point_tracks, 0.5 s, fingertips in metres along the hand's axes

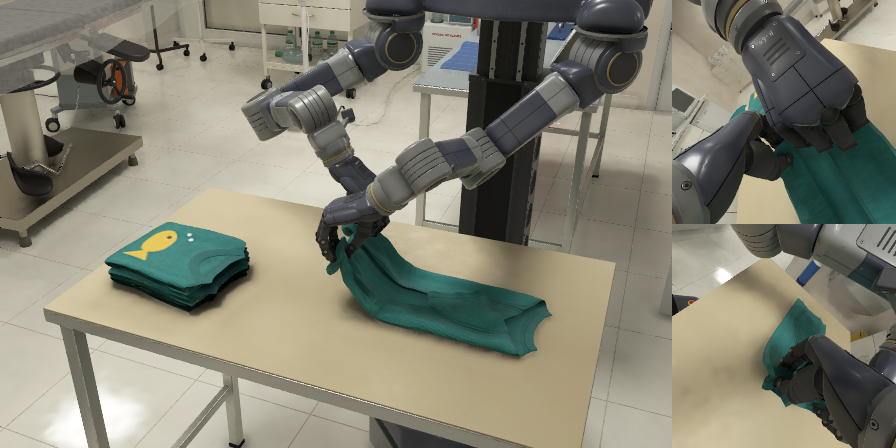R 51 5 1339, -9 86 50, 91 28 -31, 4, tips 16 41 123, 21 60 125, 4 60 125, -13 56 122, -27 57 109. L 13 47 1263, -11 85 51, 91 30 -30, 4, tips 16 -41 123, 21 -59 125, 4 -60 125, -13 -54 122, -28 -55 109. Base. Camera 729, -1 -88 -47
0: (370.0, 167.0, 1.279)
1: (356.8, 223.8, 1.342)
2: (368.6, 227.4, 1.335)
3 thumb: (0.016, 0.041, 0.123)
4 index: (0.021, 0.060, 0.125)
5 middle: (0.004, 0.060, 0.125)
6 ring: (-0.013, 0.056, 0.122)
7 little: (-0.027, 0.057, 0.109)
10: (351.3, 189.8, 1.202)
11: (348.9, 252.4, 1.259)
12: (336.3, 248.1, 1.266)
13 thumb: (0.016, -0.041, 0.123)
14 index: (0.021, -0.059, 0.125)
15 middle: (0.004, -0.060, 0.125)
16 ring: (-0.013, -0.054, 0.122)
17 little: (-0.028, -0.055, 0.109)
base: (0.000, 0.000, 0.000)

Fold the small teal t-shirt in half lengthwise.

0: (401.8, 151.2, 1.237)
1: (382.4, 208.7, 1.303)
2: (392.7, 212.5, 1.298)
3 thumb: (0.018, 0.058, 0.116)
4 index: (0.020, 0.048, 0.121)
5 middle: (0.004, 0.053, 0.123)
6 ring: (-0.013, 0.054, 0.122)
7 little: (-0.027, 0.056, 0.109)
10: (383.2, 173.3, 1.160)
11: (372.7, 236.7, 1.222)
12: (362.0, 232.3, 1.227)
13 thumb: (0.017, -0.058, 0.115)
14 index: (0.020, -0.047, 0.121)
15 middle: (0.004, -0.053, 0.123)
16 ring: (-0.013, -0.053, 0.121)
